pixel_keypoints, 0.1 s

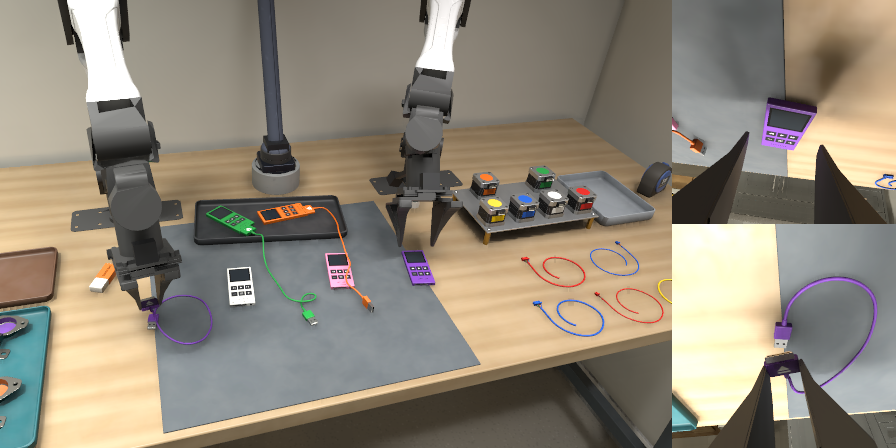R -274 110 851, 8 95 29, 90 -20 39, 25. L 141 29 1028, 0 100 1, 99 -1 13, 56. Camera 642, 6 -82 -57

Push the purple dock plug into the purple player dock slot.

R326487507322608509347603498 L578422500597522499559523500
